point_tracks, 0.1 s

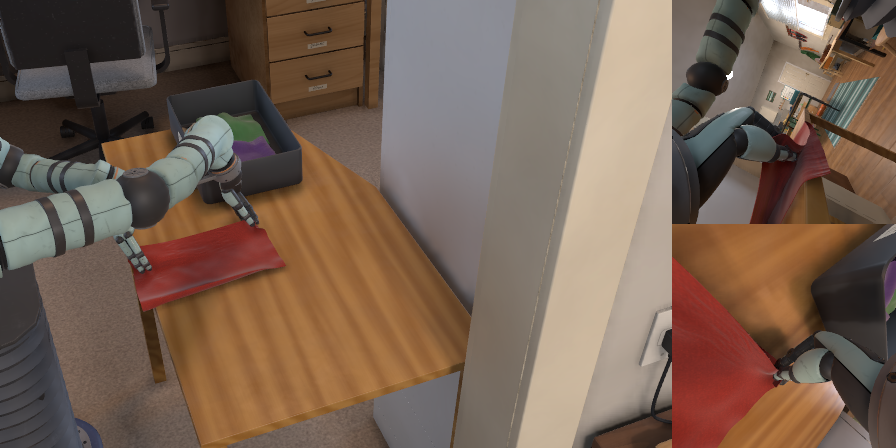R -171 -4 1680, 52 85 11, -15 -4 99, 0, tips 12 40 104, 19 43 106, 2 39 105. L -360 80 1577, 49 86 11, -17 -2 98, 0, tips 11 -34 106, 18 -40 105, 4 -40 106. Base. Camera 1877, 0 -78 -63
0: (216.8, 169.1, 1.667)
1: (249.2, 221.0, 1.670)
2: (248.7, 220.6, 1.690)
3: (0.012, 0.040, 0.104)
4: (0.019, 0.043, 0.106)
5: (0.002, 0.039, 0.105)
10: (108.2, 210.3, 1.565)
11: (142.2, 265.5, 1.587)
12: (141.6, 266.2, 1.568)
13: (0.011, -0.034, 0.106)
14: (0.018, -0.040, 0.105)
15: (0.004, -0.040, 0.106)
base: (0.000, 0.000, 0.000)

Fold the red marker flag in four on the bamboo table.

0: (216.4, 169.1, 1.667)
1: (248.9, 220.8, 1.670)
2: (248.3, 220.5, 1.690)
3: (0.013, 0.040, 0.102)
4: (0.017, 0.041, 0.104)
5: (0.003, 0.043, 0.104)
10: (107.9, 210.5, 1.564)
11: (142.0, 265.5, 1.588)
12: (141.4, 266.3, 1.568)
13: (0.013, -0.040, 0.103)
14: (0.018, -0.042, 0.104)
15: (0.003, -0.043, 0.104)
